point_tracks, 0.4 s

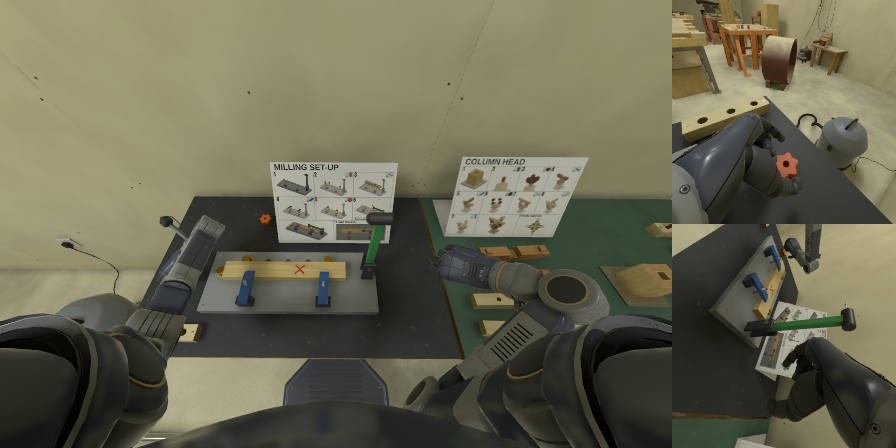R 271 104 556, 15 2 99, -96 -22 15, 36, tips 15 11 124, 15 82 126, 6 43 74, -10 40 66, -21 39 59. L -545 154 739, -61 28 74, 32 -77 55, 41, tips 15 -8 124, 15 -85 125, 6 -44 74, -10 -40 66, -21 -39 60. Base. Head 0 54. Camera 715, 0 -58 -81
0: (464.5, 275.1, 0.438)
1: (456.0, 267.8, 0.552)
2: (432.4, 262.3, 0.561)
3: (0.015, 0.011, 0.124)
4: (0.015, 0.082, 0.126)
5: (0.006, 0.043, 0.074)
6: (-0.010, 0.040, 0.066)
7: (-0.021, 0.039, 0.059)
10: (172.5, 264.6, 0.650)
11: (176.5, 261.7, 0.756)
12: (163.0, 278.2, 0.722)
13: (0.015, -0.008, 0.124)
14: (0.015, -0.085, 0.125)
15: (0.006, -0.044, 0.074)
16: (-0.010, -0.040, 0.066)
17: (-0.021, -0.039, 0.060)
base: (0.000, 0.000, 0.000)
head: (-0.001, 0.950)

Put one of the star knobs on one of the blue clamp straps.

0: (464.5, 275.1, 0.437)
1: (455.9, 267.8, 0.552)
2: (432.5, 262.3, 0.560)
3: (0.016, 0.011, 0.124)
10: (178.0, 268.0, 0.671)
11: (180.3, 265.6, 0.774)
12: (169.6, 279.0, 0.746)
13: (0.015, -0.015, 0.124)
14: (0.015, -0.077, 0.125)
17: (-0.021, -0.039, 0.059)
